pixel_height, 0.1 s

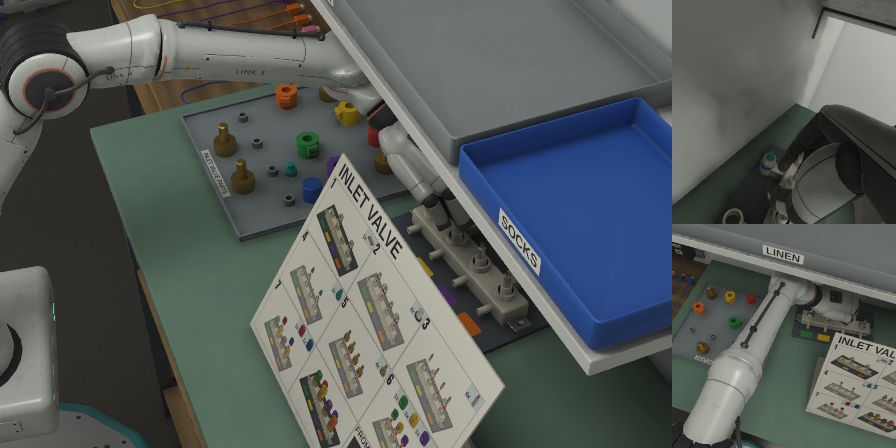R 181 1036 1142, 39 92 1, 53 -22 -82, 9, tips 22 45 174, 22 90 176, 9 62 104, -14 57 93, -30 56 84. Base. Camera 1130, -2 68 74, 100 3 0

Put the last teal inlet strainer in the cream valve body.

R449203102511499492513t499490502i498508502m500500502r500500501l500500501 B500500500
